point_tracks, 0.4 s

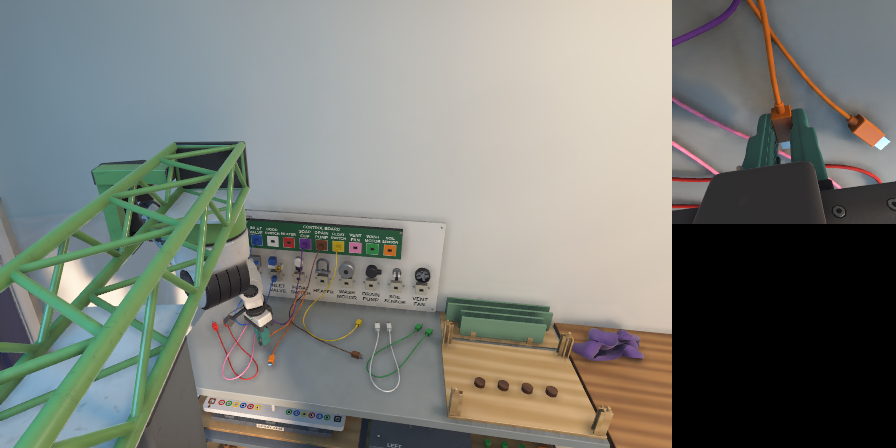R -236 373 1340, 10 86 50, 70 29 -65, 15. Base. Camera 930, 0 -91 -42
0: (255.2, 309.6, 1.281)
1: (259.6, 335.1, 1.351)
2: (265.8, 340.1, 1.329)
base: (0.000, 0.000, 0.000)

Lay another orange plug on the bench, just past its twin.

0: (254.4, 313.1, 1.287)
1: (260.3, 339.1, 1.354)
2: (263.7, 342.1, 1.341)
